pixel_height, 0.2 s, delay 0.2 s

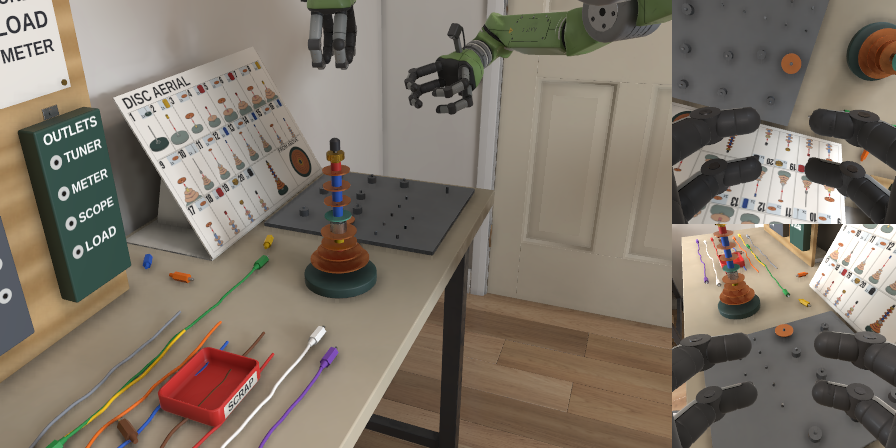R 151 331 1188, -69 34 -64, -68 0 73, 37, tips 18 -27 131, 18 26 130, -18 26 130, -18 -26 130. L -11 233 1053, 0 100 0, -18 0 -98, 29, tips 18 22 130, 18 -22 130, -18 -22 130, -18 22 130. Base. Camera 520, -2 44 90, 100 4 0

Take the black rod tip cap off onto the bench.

R423100189500500500501t500500500i500501500m500501500r500499500 L334067288t500500499i500500500m500500500r500500500 B488620429
